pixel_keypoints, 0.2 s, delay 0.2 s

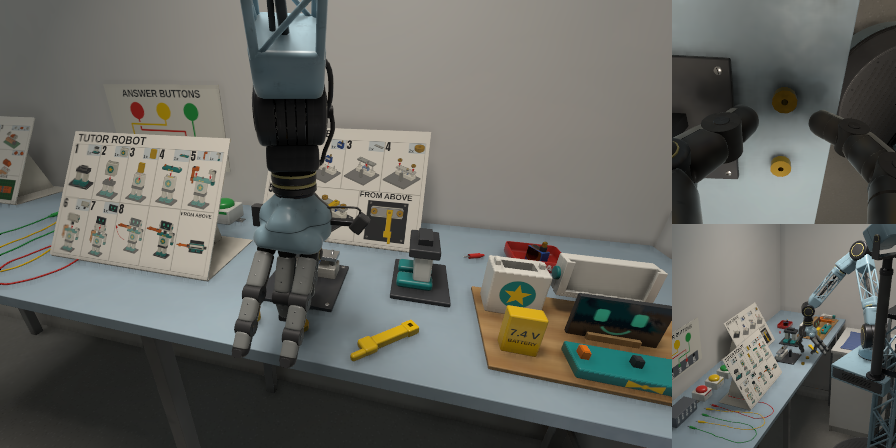R -56 117 489, 0 92 40, -24 38 -89, 39, tips 0 -32 176, 30 123 159, 0 30 178, -30 124 157. Base. Camera 369, 0 -91 -41

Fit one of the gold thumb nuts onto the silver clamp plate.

R461534524469617513459648531t500505499i500502499m500494499r500499500 B500500500
